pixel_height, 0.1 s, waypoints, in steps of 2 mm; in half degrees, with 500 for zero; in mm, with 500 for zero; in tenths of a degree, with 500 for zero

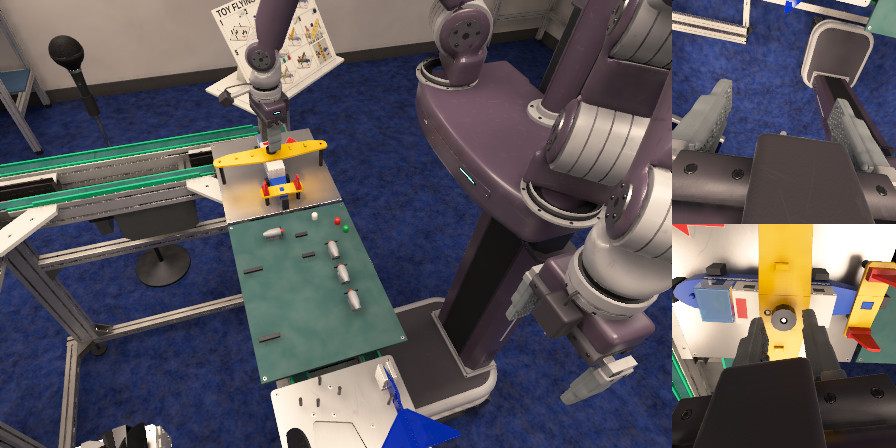R -135 640 825, -1 100 1, 52 1 -85, 35. L 255 451 216, 0 100 0, -32 0 95, 94. Base. Camera 1685, 2 75 66, 100 -3 0

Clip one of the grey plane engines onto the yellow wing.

R275143528500485500500 L547348617500500500500 B500500500
